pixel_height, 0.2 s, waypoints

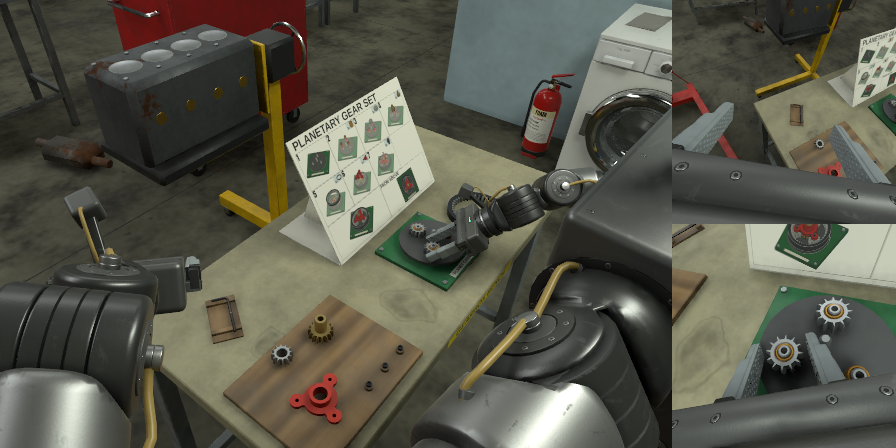R 223 775 849, -76 64 11, 14 0 99, 49. L -221 418 413, -25 56 79, 97 8 24, 110. Base. Camera 821, 1 64 77, 100 -1 0

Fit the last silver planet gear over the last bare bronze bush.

R436242063500500500507 L135271403 B500500500
